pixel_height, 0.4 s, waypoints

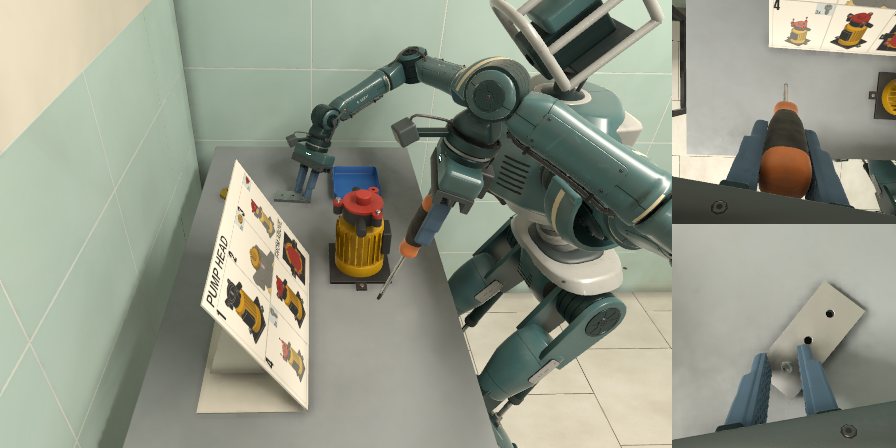R -70 782 1206, -28 91 -32, -74 1 67, 24. L 132 426 572, -27 96 3, 13 0 99, 29. Base. Camera 808, 2 59 80, 100 -3 0

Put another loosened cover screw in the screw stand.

R316168140500481499500 L424226383500500500471
